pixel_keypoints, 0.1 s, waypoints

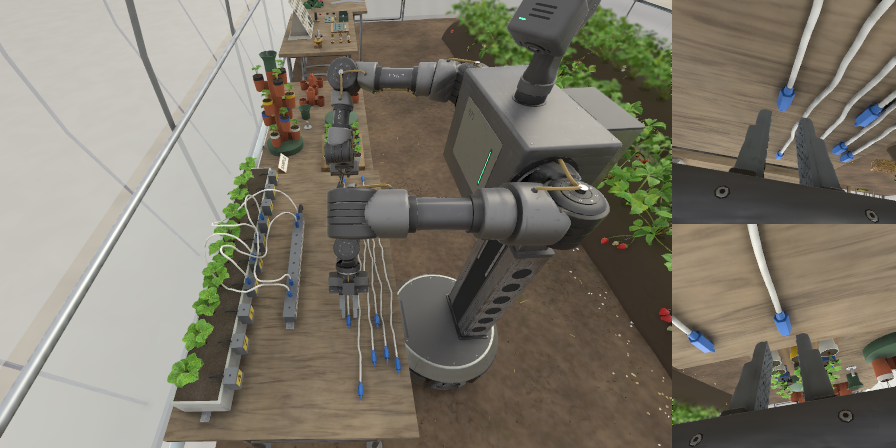R 35 -210 1305, 2 11 99, -100 3 2, 23. L 39 259 891, 3 97 24, 100 -3 -3, 23. Base. Camera 884, -4 -66 -75

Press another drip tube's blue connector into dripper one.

R506421517512432516502433516 L511580525518636524505636524
